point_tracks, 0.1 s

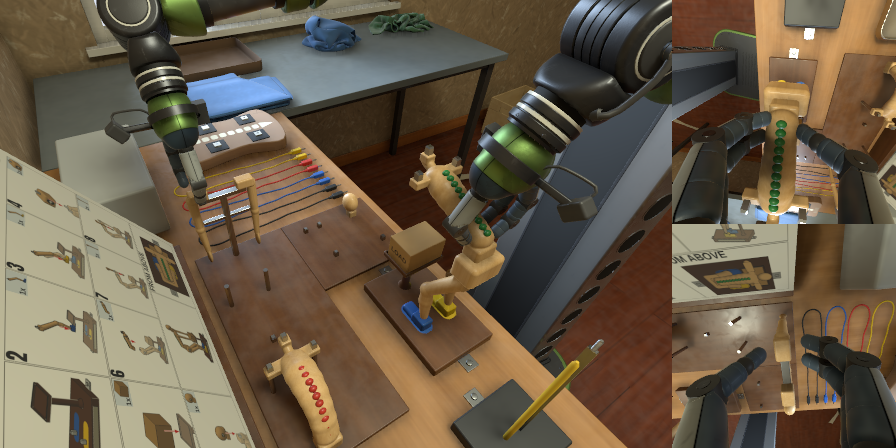R -223 -60 605, -1 72 69, -52 -60 62, 37, tips 0 -28 145, 12 27 146, -12 27 146. L 175 7 473, -1 60 80, -87 39 -30, 27, tips 0 21 143, 12 -21 145, -12 -25 146. Base. Camera 558, 2 -72 -69
0: (172.1, 115.4, 0.522)
1: (198.9, 195.2, 0.588)
2: (188.4, 175.7, 0.623)
3: (0.000, -0.028, 0.145)
4: (0.012, 0.027, 0.146)
5: (-0.012, 0.027, 0.146)
10: (515.0, 157.0, 0.377)
11: (462.7, 236.1, 0.466)
12: (491.3, 221.2, 0.480)
13: (0.000, 0.021, 0.143)
14: (0.012, -0.021, 0.145)
15: (-0.012, -0.025, 0.146)
base: (0.000, 0.000, 0.000)

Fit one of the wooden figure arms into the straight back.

0: (173.7, 121.6, 0.529)
1: (198.4, 197.0, 0.599)
2: (190.8, 182.8, 0.624)
3: (0.000, -0.020, 0.144)
4: (0.012, 0.020, 0.145)
5: (-0.012, 0.020, 0.145)
10: (513.7, 161.4, 0.380)
11: (466.9, 236.6, 0.472)
12: (486.2, 226.5, 0.481)
13: (0.000, -0.004, 0.132)
14: (0.012, -0.002, 0.138)
15: (-0.012, 0.000, 0.137)
